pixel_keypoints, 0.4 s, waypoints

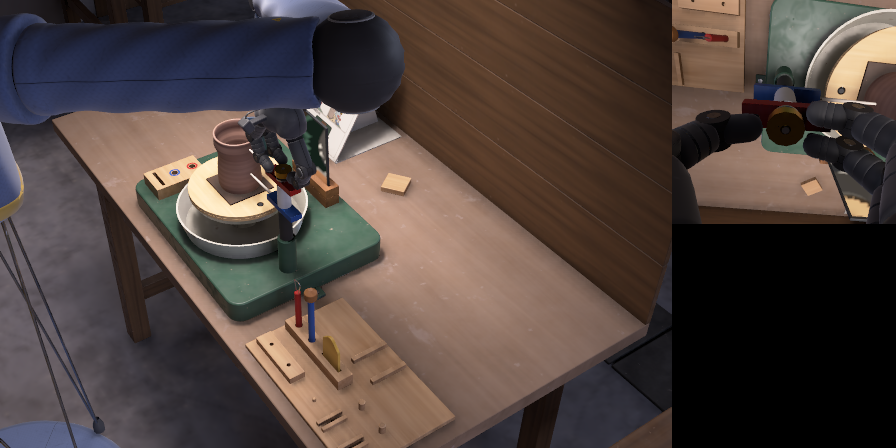R -94 -90 1736, 0 75 66, -60 -53 61, 34, tips 0 -29 158, 15 27 160, -15 28 160. Base. Camera 2106, 0 -76 -65

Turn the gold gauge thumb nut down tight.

R445343500462426508433422493t500500500i500500500m500500500 B500500500
